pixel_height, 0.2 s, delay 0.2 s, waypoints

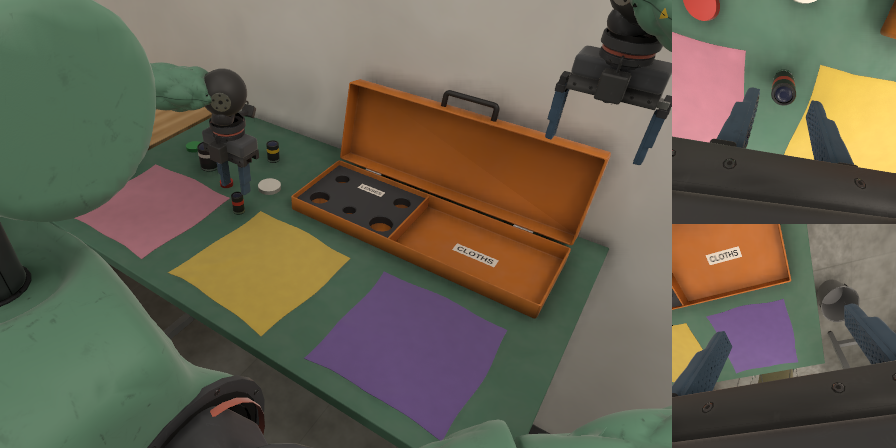R 372 371 653, 0 100 0, 82 0 -57, 110. L -207 639 926, 0 100 0, 82 0 -57, 47. Camera 714, 1 63 78, 100 -1 0

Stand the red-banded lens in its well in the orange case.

R594140343500500500500 L236194045500500500497
